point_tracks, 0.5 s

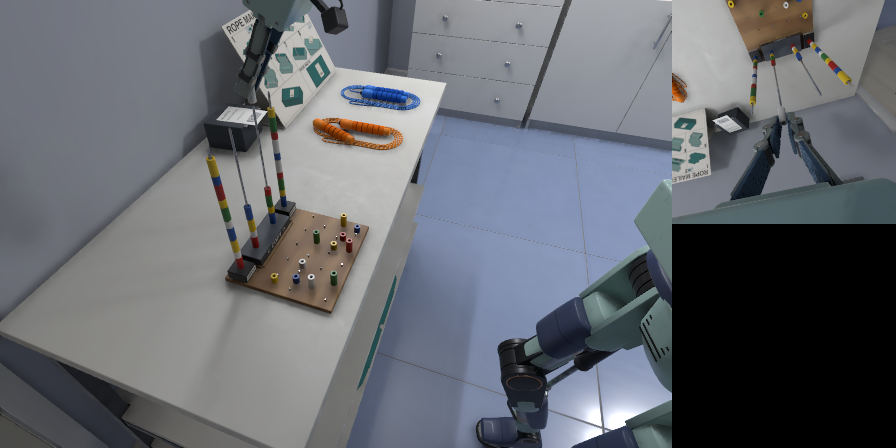R -133 -222 608, -46 51 73, -35 65 -68, 12. Camera 1379, -1 -72 -70
0: (276.0, 9.2, 0.521)
1: (254.0, 75.4, 0.619)
2: (243.6, 83.8, 0.597)

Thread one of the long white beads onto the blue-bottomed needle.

0: (277.1, 21.0, 0.530)
1: (254.7, 84.6, 0.628)
2: (245.3, 92.6, 0.608)
